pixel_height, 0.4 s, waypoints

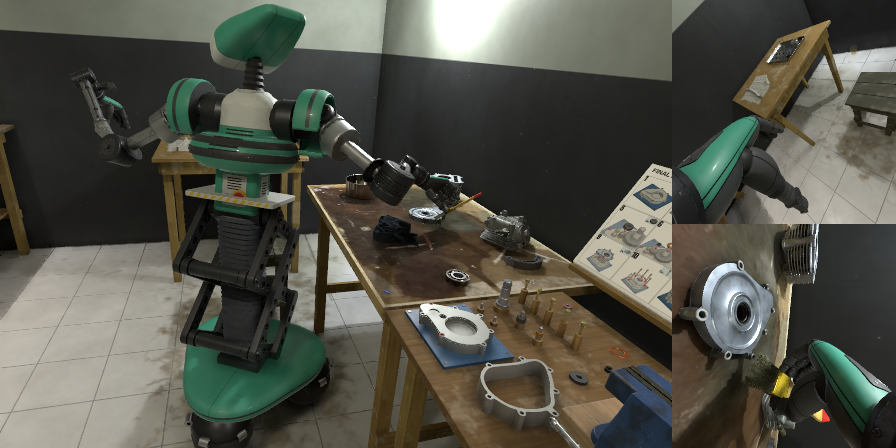R 428 505 1383, 59 68 -44, 60 -1 80, 37, tips 15 20 124, 20 71 125, 4 72 125, -12 66 121, -28 67 109. L -846 353 1664, 0 100 0, -27 0 -96, 96, tips 15 12 123, 21 -106 124, 4 -106 125, -13 -107 122, -28 -104 102. Base. Camera 581, 2 39 92, 100 -6 0

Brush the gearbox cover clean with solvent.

R428196087500499500485t502539486i501478494m501487496r500496499l500500500 L116128227500500500500 B500500500
